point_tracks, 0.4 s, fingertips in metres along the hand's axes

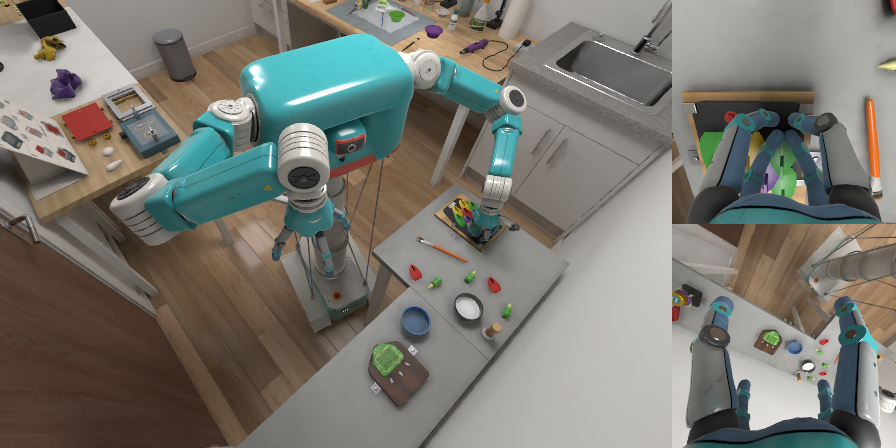R -44 30 610, -1 55 83, 89 -38 26, 126, tips 0 -73 123, 72 0 123, 0 72 123, -72 0 123. L 488 36 1097, 12 65 75, -7 76 -65, 12, tips 0 16 123, 16 0 124, 0 -9 119, -10 0 119. Base. Camera 965, 1 -55 -83
0: (307.1, 200.2, 0.510)
1: (274.9, 255.0, 0.592)
2: (345.7, 224.4, 0.629)
3 thumb: (0.000, -0.073, 0.123)
4 index: (0.072, 0.000, 0.123)
5 middle: (0.000, 0.072, 0.123)
6 ring: (-0.072, 0.000, 0.123)
10: (488.0, 209.3, 1.008)
11: (480.8, 237.5, 1.087)
12: (478.7, 230.2, 1.107)
13 thumb: (0.000, 0.016, 0.123)
14 index: (0.016, 0.000, 0.124)
15 middle: (0.000, -0.009, 0.119)
16 ring: (-0.010, 0.000, 0.119)
base: (0.000, 0.000, 0.000)

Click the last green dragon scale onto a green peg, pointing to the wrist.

0: (308.9, 201.2, 0.509)
1: (276.3, 255.8, 0.591)
2: (347.1, 225.2, 0.628)
10: (491.7, 208.5, 0.983)
11: (483.9, 239.4, 1.058)
12: (480.9, 227.7, 1.089)
15 middle: (0.000, -0.027, 0.128)
16 ring: (-0.027, 0.000, 0.128)
